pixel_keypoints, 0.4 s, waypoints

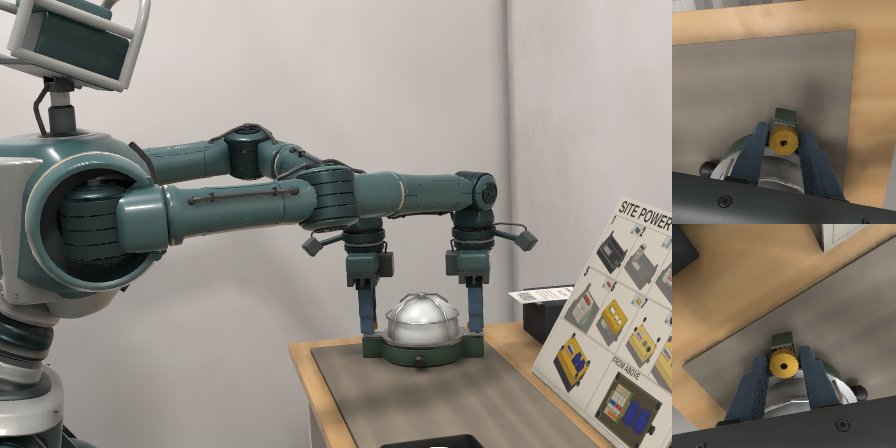R 223 154 1756, 5 98 18, -15 19 -97, 31. L 53 159 1784, 6 98 18, 15 -19 97, 31. Base. Camera 545, -5 -98 -18

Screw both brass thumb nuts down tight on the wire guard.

R636531500628637498649647502 L527537500522641498541649502 B500500500
